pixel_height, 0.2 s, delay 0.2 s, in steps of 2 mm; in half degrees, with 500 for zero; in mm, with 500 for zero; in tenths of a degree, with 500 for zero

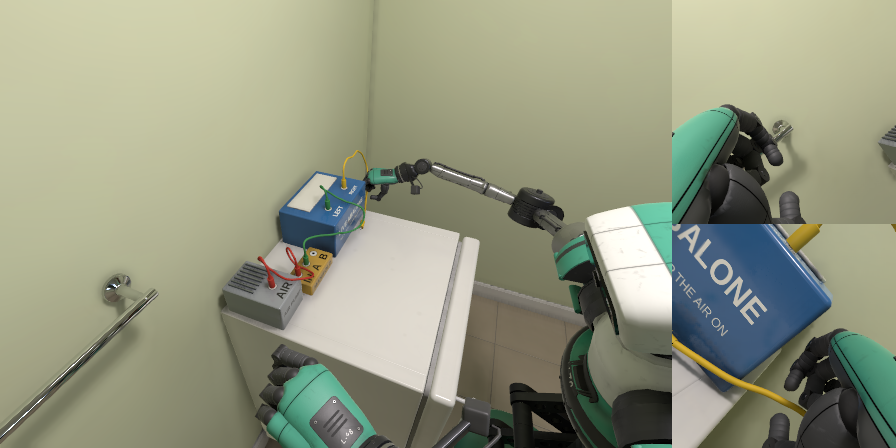R 98 670 978, -41 90 17, -91 -42 4, 11, tips 17 28 106, 18 66 108, 6 43 74, -10 40 66, -22 39 59. L -57 411 191, -47 76 45, 55 65 -52, 14, tips 17 -27 107, 17 -67 108, 6 -43 74, -10 -41 66, -21 -39 60. Base. Camera 1553, -1 63 78, 100 1 0

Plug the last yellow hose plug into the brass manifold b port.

R364197440500500500493t500505500i500495500m500500500r500500500l500500500 L291389571500500500501t500501500i500500500m500500500r500500500l501500499 B500500500
